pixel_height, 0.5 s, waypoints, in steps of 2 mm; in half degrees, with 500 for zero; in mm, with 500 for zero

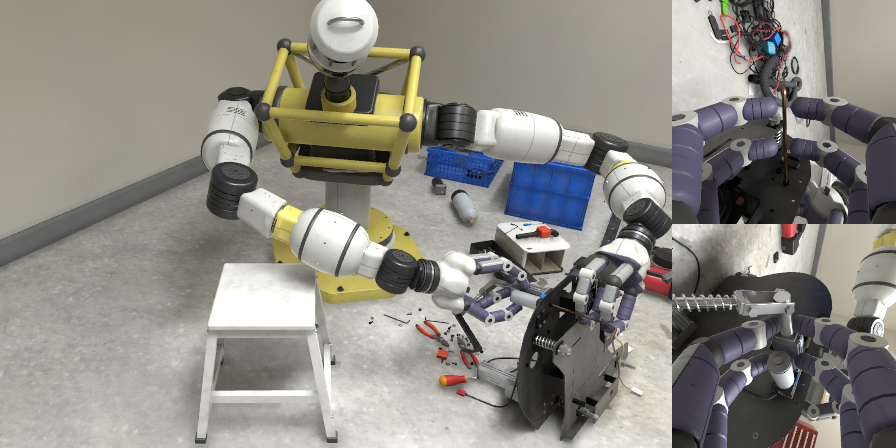R 474 874 1226, 94 29 20, 23 -93 30, 12, tips 30 -15 234, 29 22 235, -29 28 234, -29 -32 234. L 609 839 1050, -58 46 -68, -43 -88 -23, 15, tips 30 21 211, 29 -20 211, -29 -20 211, -29 20 210. Camera 1221, 1 49 87, 100 -2 0

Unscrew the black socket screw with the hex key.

R510290173500499502488t500520491i499454473m499468488r499538484 L592321193471505528499t500499499i500500500m500500500r500499500
